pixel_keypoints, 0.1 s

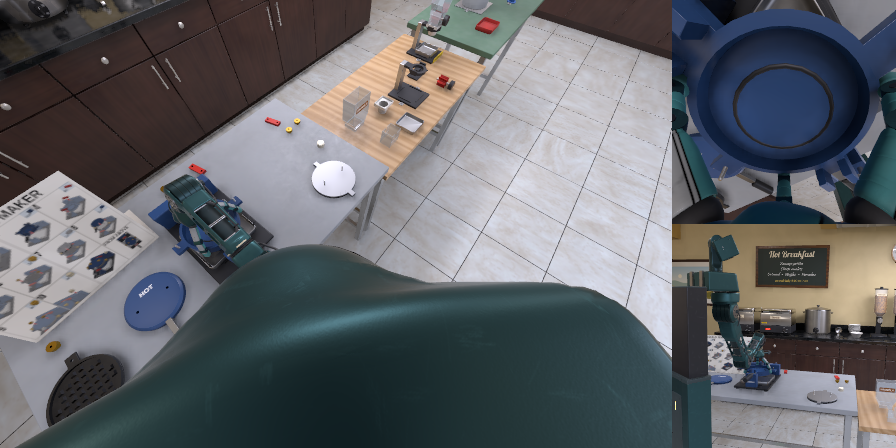R -407 13 729, 1 47 88, 92 33 -19, 148, tips 0 -103 140, 89 52 140, -77 44 150. Base. Camera 756, 0 -43 -90

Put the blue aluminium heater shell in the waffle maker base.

R352474492353491494395518493t500499499i501501500m500500501 B500500500
